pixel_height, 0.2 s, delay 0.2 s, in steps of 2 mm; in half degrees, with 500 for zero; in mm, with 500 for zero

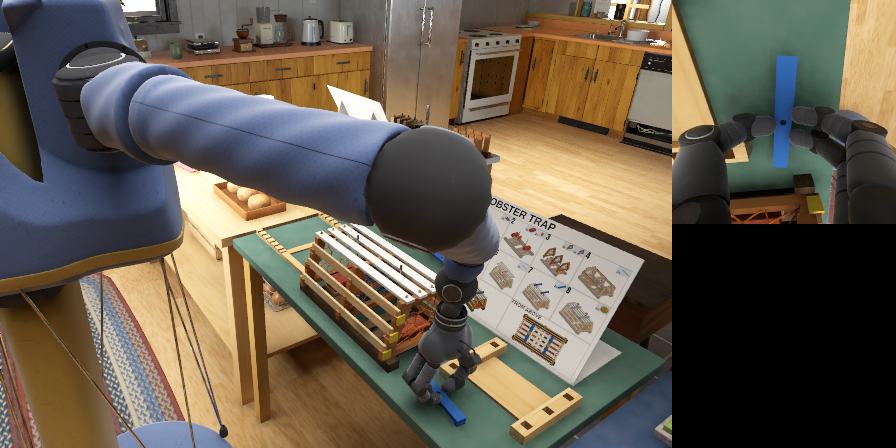R 219 779 780, -2 100 -2, -90 -3 -43, 15, tips 0 -20 158, 15 17 160, -15 17 160. Camera 1575, 1 45 89, 100 -1 0

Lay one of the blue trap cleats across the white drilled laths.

R438384409500503500485t500507497i500495498m500494498
